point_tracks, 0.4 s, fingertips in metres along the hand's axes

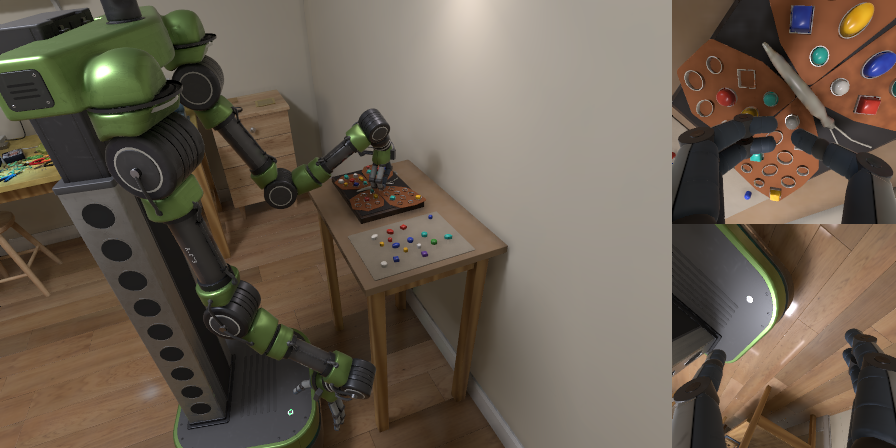R -51 509 1109, -21 77 60, 82 47 -32, 126, tips 0 -75 146, 12 74 147, -12 74 147. L 154 -125 1325, 4 87 49, 48 -44 76, 13, tips 0 16 129, 12 -15 131, -12 -15 131. Base. Camera 1505, -9 -81 -58
0: (325.2, 382.7, 1.036)
1: (296.1, 389.5, 1.132)
2: (338.4, 421.8, 1.086)
3 thumb: (0.000, -0.075, 0.146)
4 index: (0.012, 0.074, 0.147)
5 middle: (-0.012, 0.074, 0.147)
10: (381.8, 151.1, 1.267)
11: (382.9, 183.8, 1.338)
12: (379.0, 187.5, 1.313)
13 thumb: (0.000, 0.016, 0.129)
14 index: (0.012, -0.015, 0.131)
15 middle: (-0.012, -0.015, 0.131)
base: (0.000, 0.000, 0.000)

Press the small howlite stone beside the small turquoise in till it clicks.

0: (325.2, 382.8, 1.036)
1: (296.1, 389.5, 1.131)
2: (338.4, 421.8, 1.085)
10: (379.9, 153.5, 1.268)
11: (380.3, 186.8, 1.335)
12: (376.3, 190.1, 1.309)
